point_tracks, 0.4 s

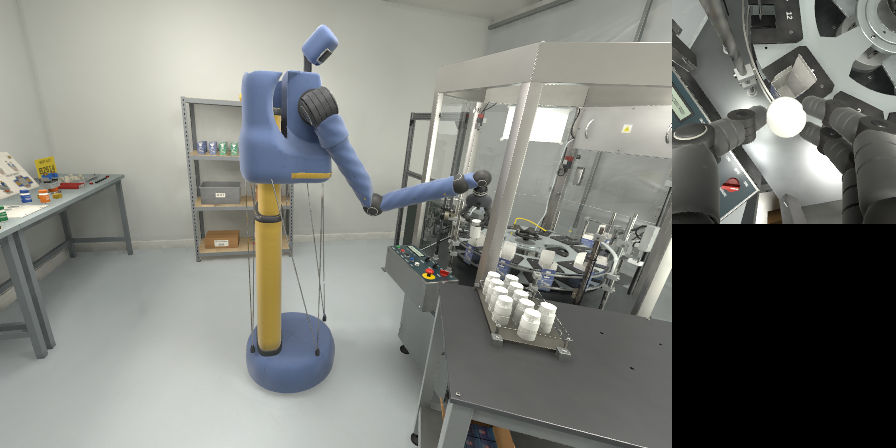R 694 -15 1512, 21 70 68, 91 10 -39, 33, tips 0 -28 177, 15 28 178, -15 28 178. Base. Camera 614, 6 -94 -32
0: (477.6, 201.9, 1.430)
1: (469.2, 219.4, 1.522)
2: (480.9, 220.5, 1.501)
3: (0.000, -0.028, 0.177)
4: (0.015, 0.028, 0.178)
5: (-0.015, 0.028, 0.178)
base: (0.000, 0.000, 0.000)

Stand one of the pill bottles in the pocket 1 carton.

0: (488.4, 204.8, 1.425)
1: (479.5, 222.4, 1.515)
2: (487.8, 222.3, 1.506)
3: (0.000, -0.018, 0.174)
4: (0.015, 0.020, 0.176)
5: (-0.015, 0.020, 0.176)
